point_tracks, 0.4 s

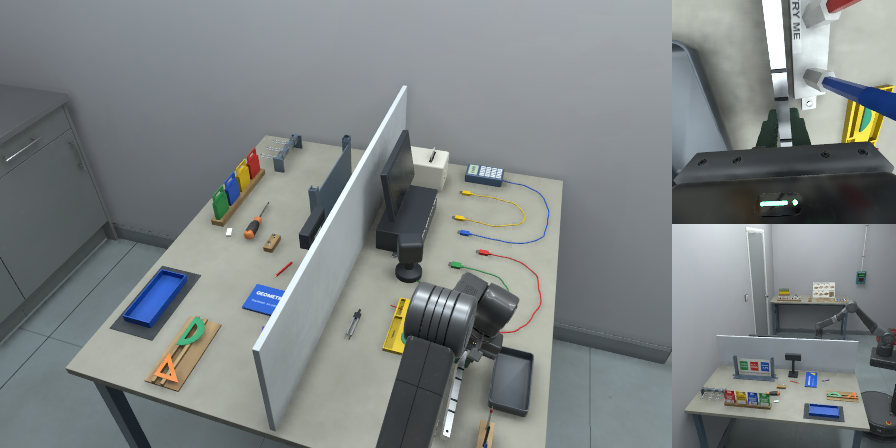R 311 335 1344, -19 70 69, -92 -37 11, 15. Base. Camera 1162, -4 -77 -64
0: (479.2, 331.6, 1.261)
1: (467.7, 361.8, 1.342)
2: (454.1, 356.1, 1.346)
base: (0.000, 0.000, 0.000)

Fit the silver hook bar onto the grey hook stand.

0: (488.3, 306.2, 1.200)
1: (475.8, 339.2, 1.280)
2: (467.6, 336.2, 1.283)
